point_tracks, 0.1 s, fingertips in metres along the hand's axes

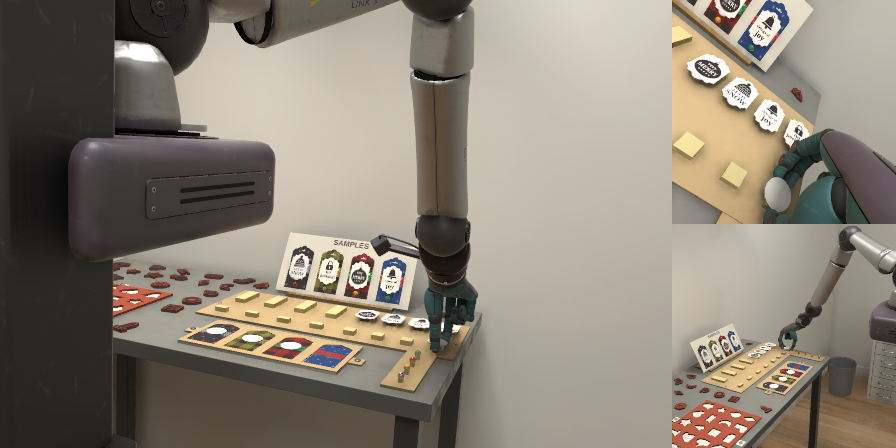R 173 195 1031, -4 99 16, 36 -14 92, 30, tips 15 24 124, 24 70 125, 6 68 125, -10 41 63, -21 40 57. Base. Camera 348, 6 -99 -15
0: (442.7, 269.6, 1.011)
1: (434.4, 343.3, 1.008)
2: (440.4, 334.2, 1.054)
3 thumb: (0.015, 0.024, 0.124)
4 index: (0.024, 0.070, 0.125)
5 middle: (0.006, 0.068, 0.125)
6 ring: (-0.010, 0.041, 0.063)
7 little: (-0.021, 0.040, 0.057)
base: (0.000, 0.000, 0.000)

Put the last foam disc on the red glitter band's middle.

0: (442.3, 269.0, 1.010)
1: (434.2, 342.6, 1.008)
2: (440.0, 333.8, 1.052)
3 thumb: (0.015, 0.026, 0.125)
4 index: (0.024, 0.069, 0.125)
5 middle: (0.006, 0.067, 0.124)
6 ring: (-0.010, 0.040, 0.064)
